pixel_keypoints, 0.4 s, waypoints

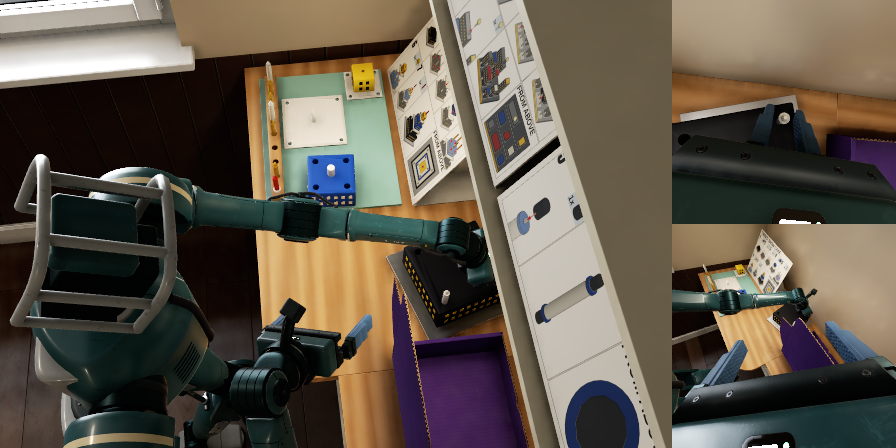R -11 143 1201, 42 -34 84, 90 5 -42, 110. L 348 108 1689, 59 40 70, 1 86 -50, 28. Base. Camera 1623, -1 -51 -86

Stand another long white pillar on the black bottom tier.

R455699500 L631511460661560462657528463 B500500500
